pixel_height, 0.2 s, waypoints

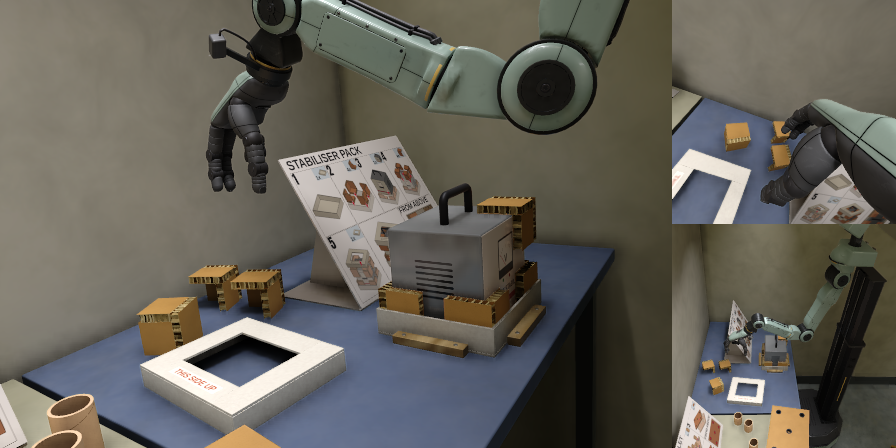R -157 95 795, -6 99 -9, -62 3 78, 95, tips 20 -1 149, 30 113 150, 8 113 150, -13 48 79. Base. Camera 354, -2 22 98, 99 10 0

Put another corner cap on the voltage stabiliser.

R239180260500500500500t500500500i500500500m500500500r500500500 B546500500
